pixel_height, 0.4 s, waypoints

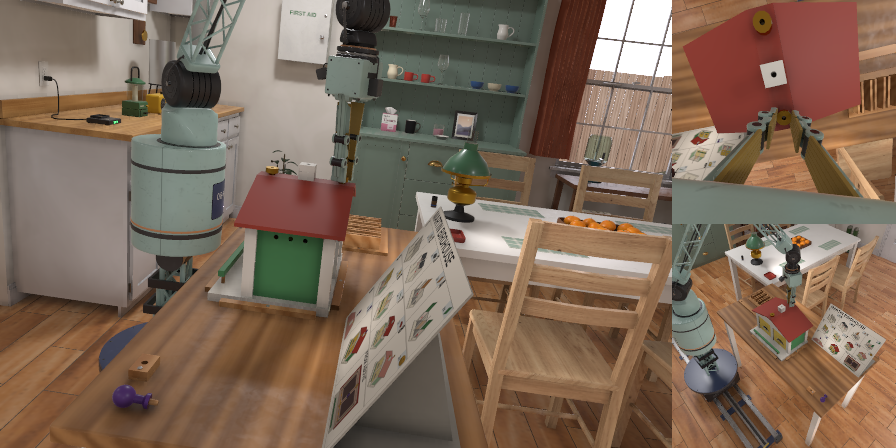R 41 219 1180, -1 100 0, 43 0 90, 27. Base. Camera 496, 3 28 96, 99 -11 0

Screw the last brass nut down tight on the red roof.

R342169277500504500512 B500500500
